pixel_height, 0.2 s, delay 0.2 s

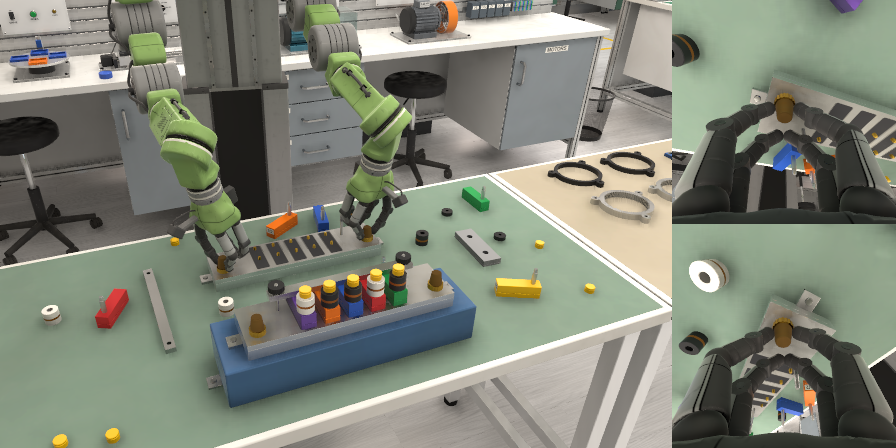R -203 627 911, 14 98 16, -74 0 67, 19, tips 18 -18 147, 18 17 146, -18 7 147, -18 -7 147. L 55 626 1022, -14 98 17, -78 -1 -62, 20, tips 19 18 147, 18 -18 147, -18 -8 147, -18 7 147. Base. Camera 680, 0 52 85, 100 0 0

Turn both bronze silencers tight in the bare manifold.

R229256053500510500483t500506498i500491497m500492496r500508496 L361225053500510500481t500492498i500510497m500508496r500492496 B500500500
